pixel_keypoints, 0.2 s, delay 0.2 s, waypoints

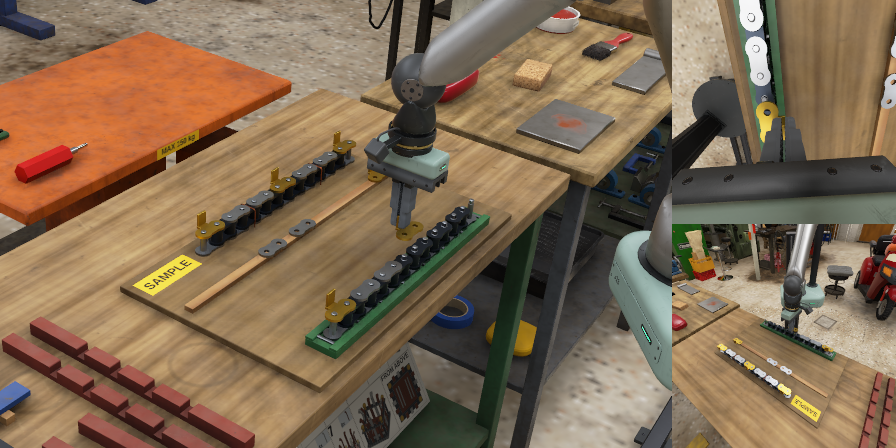R 98 -9 1535, -8 85 52, -83 -35 44, 3. Camera 887, 8 -85 -52

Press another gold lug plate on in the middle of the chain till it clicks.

R574408504569515504558509503
